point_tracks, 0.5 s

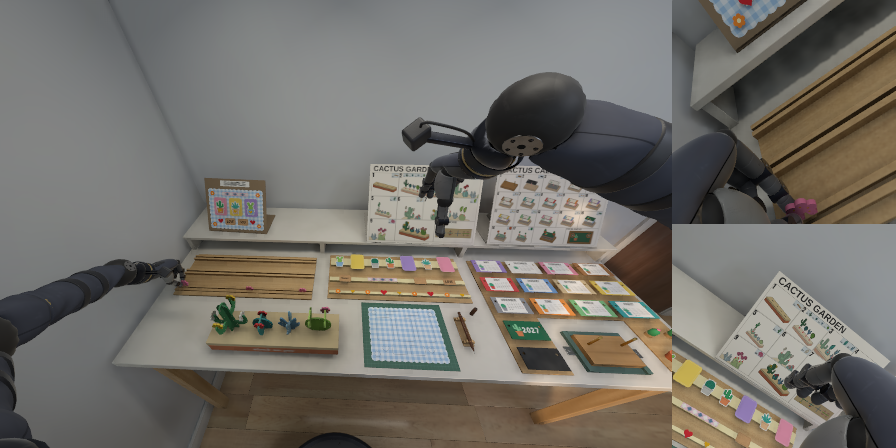R 183 -27 427, 0 75 66, 8 -66 75, 96, tips 15 -12 123, 21 106 124, 4 106 125, -13 107 122, -28 104 102. L -553 207 797, 4 75 66, 1 66 -76, 0, tips 15 -41 124, 16 -56 125, 6 -44 70, -9 -40 62, -21 -39 56. Base. Head 5 41. Camera 728, 0 -75 -66
0: (453.2, 147.3, 0.348)
1: (439.6, 229.3, 0.383)
2: (424.6, 191.9, 0.470)
3: (0.015, -0.012, 0.123)
4: (0.021, 0.106, 0.124)
5: (0.004, 0.106, 0.125)
6: (-0.013, 0.107, 0.122)
7: (-0.028, 0.104, 0.102)
10: (161.2, 259.4, 0.719)
11: (178.2, 283.7, 0.790)
12: (181.1, 278.9, 0.805)
13: (0.015, -0.041, 0.124)
14: (0.016, -0.056, 0.125)
15: (0.006, -0.044, 0.070)
16: (-0.009, -0.040, 0.062)
17: (-0.021, -0.039, 0.056)
base: (0.000, 0.000, 0.000)
head: (0.080, 0.719)

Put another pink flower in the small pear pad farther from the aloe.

0: (453.9, 147.3, 0.347)
1: (440.1, 229.5, 0.383)
2: (425.0, 191.9, 0.470)
10: (182.8, 254.9, 0.686)
11: (198.5, 280.6, 0.757)
12: (201.1, 275.7, 0.772)
13: (0.015, -0.046, 0.122)
14: (0.017, -0.051, 0.124)
15: (0.006, -0.044, 0.065)
16: (-0.010, -0.041, 0.058)
17: (-0.021, -0.041, 0.052)
base: (0.000, 0.000, -0.001)
head: (0.082, 0.721)
